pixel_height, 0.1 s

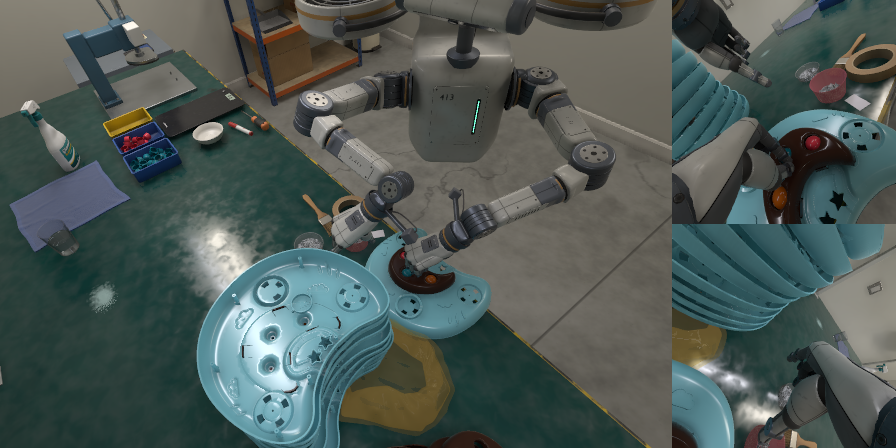R -42 758 592, -10 96 27, -92 2 -40, 72, tips 15 -12 123, 15 106 124, 6 43 74, -10 41 66, -22 39 60. L 120 836 587, -6 99 11, 100 5 8, 0, tips 15 -41 123, 17 -51 125, 7 -45 63, -10 -43 56, -22 -42 51. Camera 904, -7 74 66, 99 10 0

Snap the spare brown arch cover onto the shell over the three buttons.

R349248147t500501500i500501500m500500500r500500500l500500500 L417264072500500500500t501502500i500498499m500500504r500502503l501501502
